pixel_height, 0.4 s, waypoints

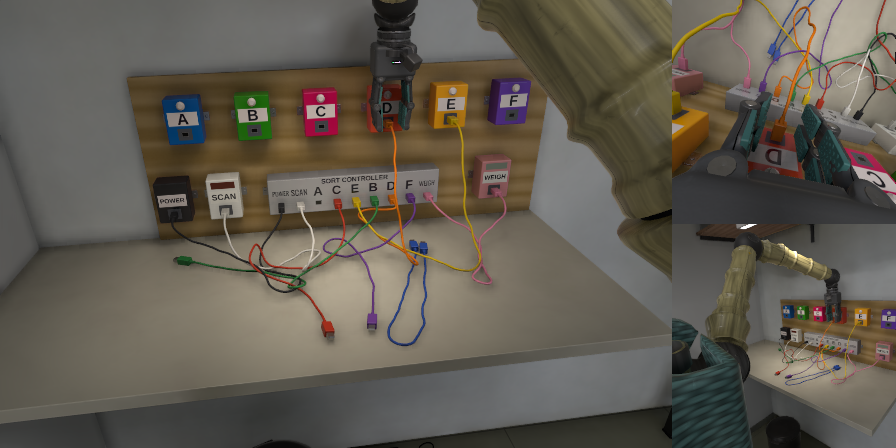R 106 250 986, -1 100 6, -99 0 -13, 42. Base. Camera 527, -1 44 90, 100 3 0

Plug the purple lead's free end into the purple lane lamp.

R392109300498518500500 B500500500
